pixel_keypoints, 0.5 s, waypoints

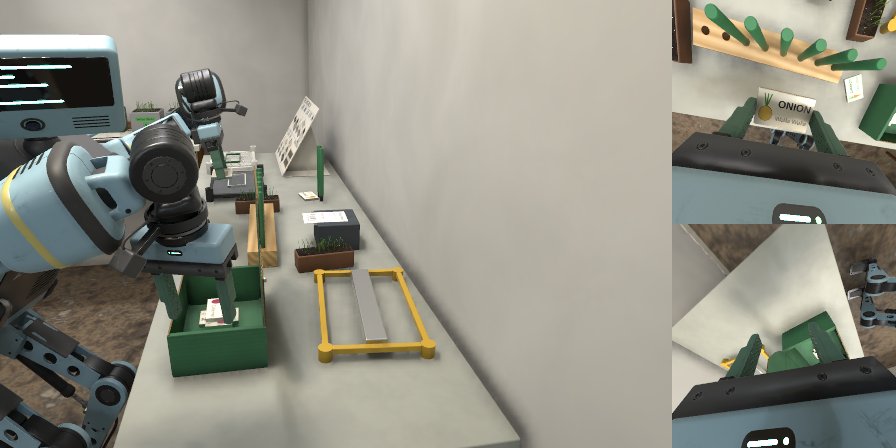R -175 112 640, 5 85 52, -98 -4 17, 66. L -287 -135 1234, 17 91 38, 16 35 -92, 74. Base. Camera 1307, 0 -93 -36

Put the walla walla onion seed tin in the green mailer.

R346511500 L354384335367475340370457343 B500500500
